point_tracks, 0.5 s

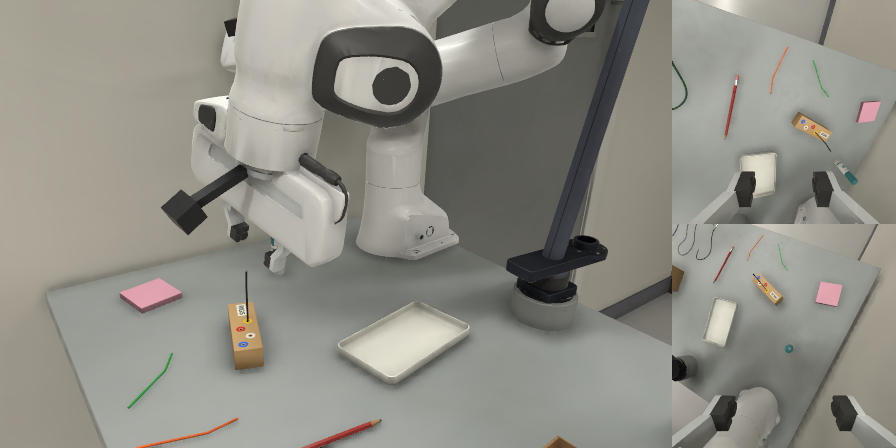R -117 -241 954, -7 100 -5, -86 -3 50, 80. L -85 20 587, -20 83 52, -71 -49 51, 48. Camera 476, 1 -93 -37
0: (272.5, 15.4, 0.960)
1: (291.3, 80.6, 0.929)
2: (244.8, 86.0, 0.979)
10: (270.9, 139.1, 0.526)
11: (235.8, 226.4, 0.605)
12: (276.2, 258.5, 0.570)

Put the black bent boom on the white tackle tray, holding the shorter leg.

0: (272.5, 15.3, 0.960)
1: (291.3, 80.6, 0.929)
2: (244.8, 85.9, 0.979)
10: (300.7, 173.5, 0.557)
11: (257.5, 237.8, 0.643)
12: (270.0, 267.9, 0.616)
